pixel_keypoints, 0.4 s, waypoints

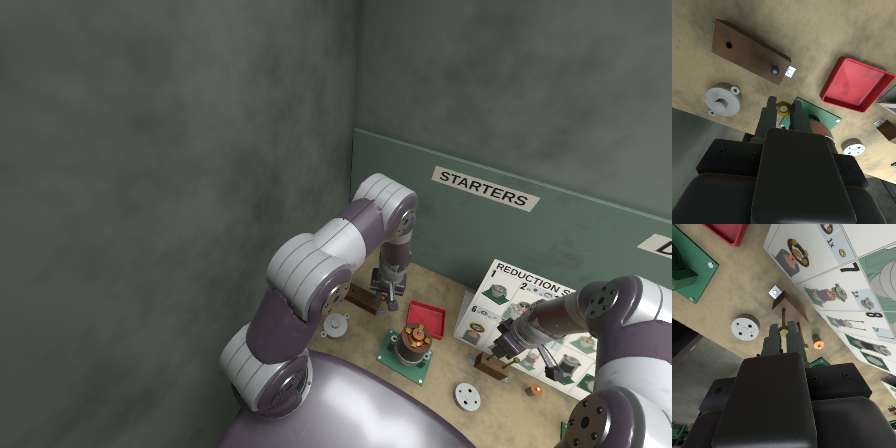R 448 345 743, 1 65 76, 90 -34 29, 12. L 148 228 851, 0 65 76, 97 17 -14, 22. Base. Camera 930, 0 -66 -75

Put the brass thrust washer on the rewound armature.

R685665499660690502666685497 L582596315575630336567626336 B500500500
